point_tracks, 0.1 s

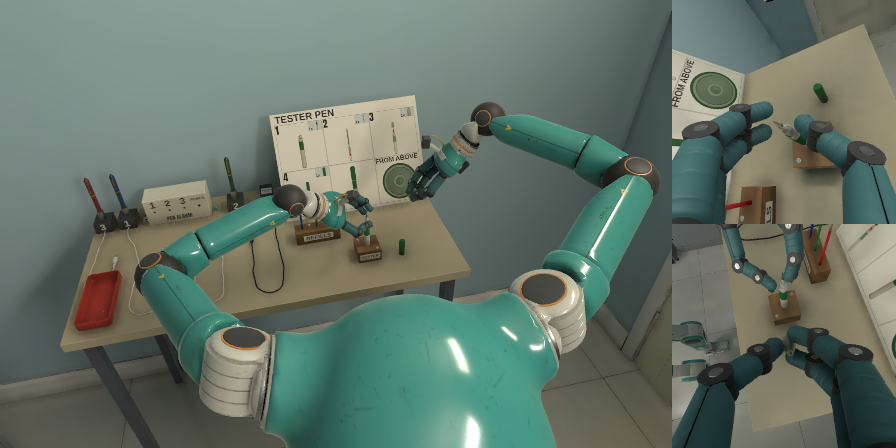R 189 -73 1157, -57 64 51, -1 -63 78, 1, tips 0 -8 146, 12 11 148, -12 8 146. L 73 -18 1194, 73 13 67, 15 92 -35, 19, tips 0 18 145, 12 -18 147, -12 -18 146. Base. Camera 863, -6 -78 -62
0: (449.8, 156.3, 1.096)
1: (415.4, 194.9, 1.149)
2: (414.2, 189.8, 1.166)
3: (0.000, -0.008, 0.146)
4: (0.012, 0.011, 0.148)
5: (-0.012, 0.008, 0.146)
10: (328.5, 208.4, 1.114)
11: (366.3, 223.2, 1.187)
12: (363.5, 208.5, 1.201)
13: (0.000, 0.018, 0.145)
14: (0.012, -0.018, 0.147)
15: (-0.012, -0.018, 0.146)
base: (0.000, 0.000, 0.000)

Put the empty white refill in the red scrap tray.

0: (450.1, 156.4, 1.096)
1: (415.2, 194.6, 1.149)
2: (414.0, 189.7, 1.165)
3: (0.000, -0.006, 0.145)
4: (0.012, 0.010, 0.147)
5: (-0.012, 0.006, 0.146)
10: (328.6, 208.1, 1.115)
11: (366.3, 222.8, 1.188)
12: (363.5, 208.2, 1.202)
13: (0.000, 0.019, 0.146)
14: (0.012, -0.017, 0.146)
